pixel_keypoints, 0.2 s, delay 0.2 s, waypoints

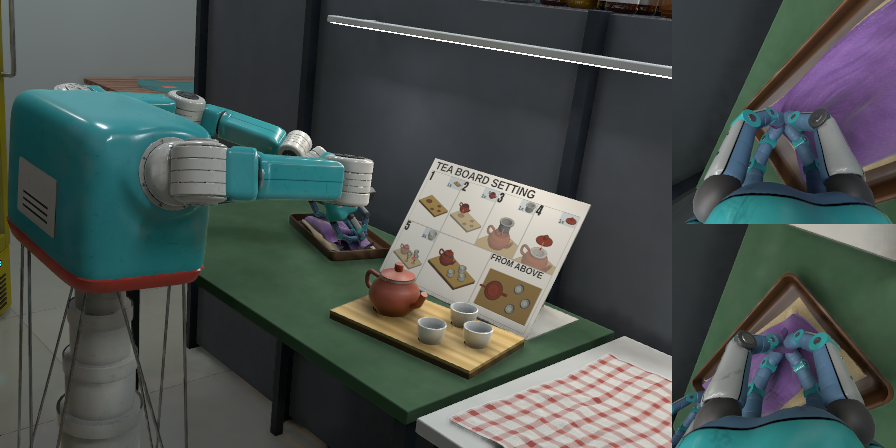R 55 28 1878, 47 74 48, -79 59 -14, 7, tips 0 -10 121, 9 0 120, 0 11 120, -8 0 119. L 0 -26 2038, 47 75 47, 39 31 -87, 2, tips 0 8 121, 7 0 120, 0 -8 120, -10 0 120. Base. Camera 628, 9 -95 -30

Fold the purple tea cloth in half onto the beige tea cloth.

R497458499528509499516522499t500490501i509500501m500508501r489500502 L478429500503488495495480505t500518502i518500503m500483502r484500503 B500500499
